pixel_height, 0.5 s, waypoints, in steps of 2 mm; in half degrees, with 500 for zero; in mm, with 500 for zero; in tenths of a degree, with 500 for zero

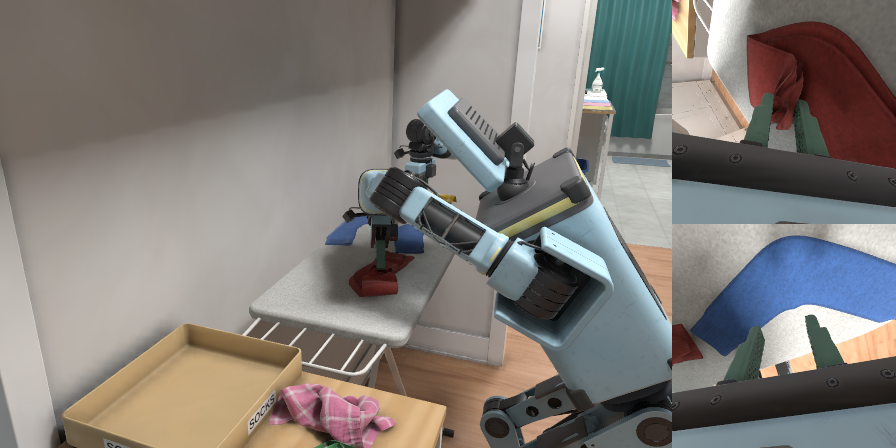R 253 474 1601, 1 100 -1, 56 0 83, 46. L 109 548 1257, -3 72 -69, 2 69 72, 24. Base. Camera 1466, 0 33 95, 100 1 0

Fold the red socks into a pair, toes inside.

L379264460505500500501
